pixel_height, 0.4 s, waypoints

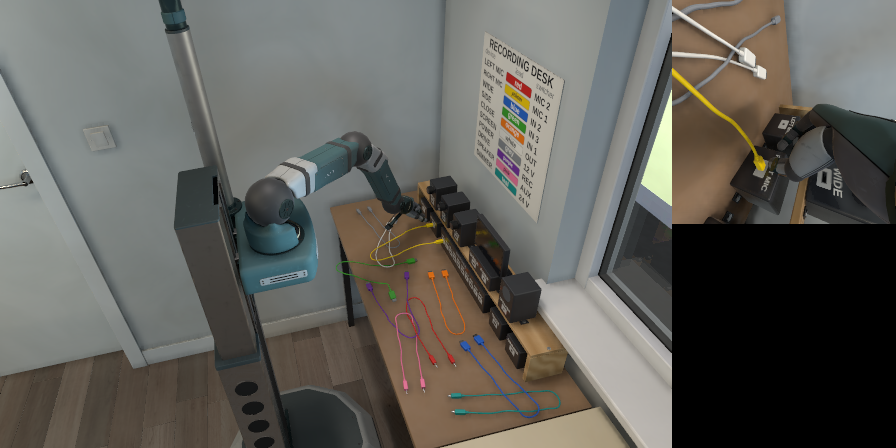R 226 1146 1521, 70 72 6, -11 3 99, 7, tips 16 31 124, 16 63 125, 6 44 74. Base. Camera 1219, -5 60 80, 100 9 0

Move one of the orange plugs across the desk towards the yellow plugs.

R417219081506509510510t499493501i499506500m500500499 B500500500
